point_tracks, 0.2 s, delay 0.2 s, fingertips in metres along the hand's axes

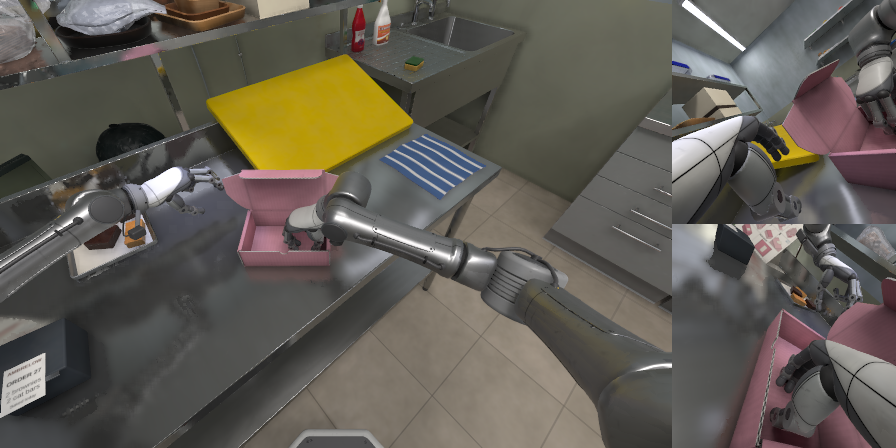R -80 58 760, 0 61 79, -97 -19 16, 30, tips 15 28 134, 26 74 135, 7 73 136, -10 44 71. L -323 -66 745, 38 23 90, -53 85 1, 60, tips 12 -13 134, 25 -89 136, 7 -89 136, -11 -43 71. Base. Head 0 49. Camera 1479, 0 -66 -75
0: (299.6, 216.2, 0.665)
1: (313.3, 247.5, 0.756)
2: (295.1, 243.5, 0.764)
3 thumb: (0.015, 0.028, 0.134)
4 index: (0.026, 0.074, 0.135)
5 middle: (0.007, 0.073, 0.136)
6 ring: (-0.010, 0.044, 0.071)
10: (165.1, 179.9, 0.637)
11: (199.4, 210.3, 0.745)
12: (215.9, 183.6, 0.744)
13 thumb: (0.012, -0.013, 0.134)
14 index: (0.025, -0.089, 0.136)
15 middle: (0.007, -0.089, 0.136)
16 ring: (-0.011, -0.043, 0.071)
base: (0.000, 0.000, 0.000)
head: (0.001, 0.850)

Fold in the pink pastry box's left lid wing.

0: (300.4, 220.5, 0.676)
1: (313.8, 250.8, 0.767)
2: (296.3, 247.0, 0.775)
3 thumb: (0.016, 0.032, 0.134)
4 index: (0.026, 0.079, 0.136)
10: (171.9, 187.1, 0.624)
11: (205.4, 217.1, 0.732)
12: (222.1, 189.9, 0.733)
13 thumb: (0.012, -0.012, 0.134)
14 index: (0.025, -0.088, 0.136)
15 middle: (0.007, -0.088, 0.136)
head: (0.004, 0.850)
